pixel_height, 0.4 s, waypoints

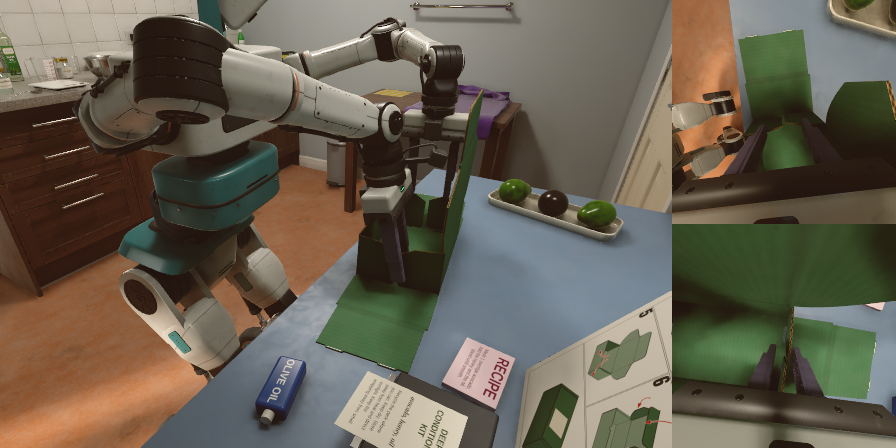R 119 401 570, 21 97 -9, -40 0 -92, 30. L 207 341 784, 2 100 -1, 92 -2 -40, 64. Base. Camera 438, 0 48 88, 100 -1 0

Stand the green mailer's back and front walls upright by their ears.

R399268037500500500470 L427193087501500500501 B500500500
